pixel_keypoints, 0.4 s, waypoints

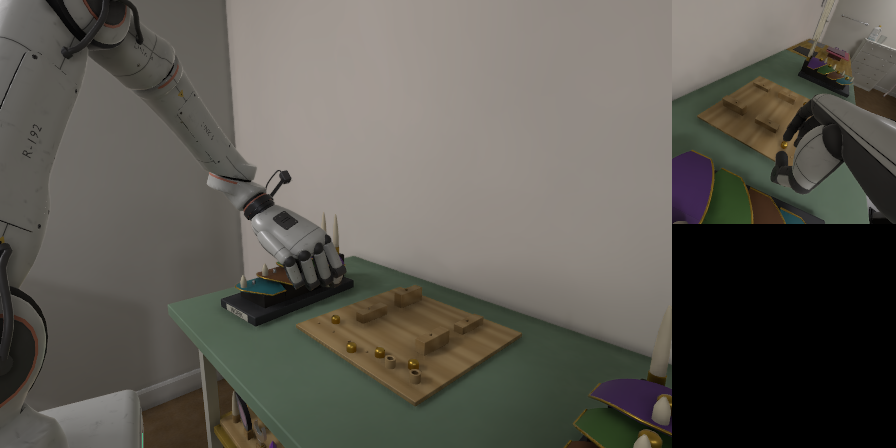R -31 128 820, 27 87 42, 72 11 -68, 10, tips 24 44 155, 25 90 156, 9 61 105, -14 57 93, -30 55 85. Camera 379, -1 -98 -22

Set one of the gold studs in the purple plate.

R473550447488624446496628449t500500500i500500500m500501500r500500500l501500499
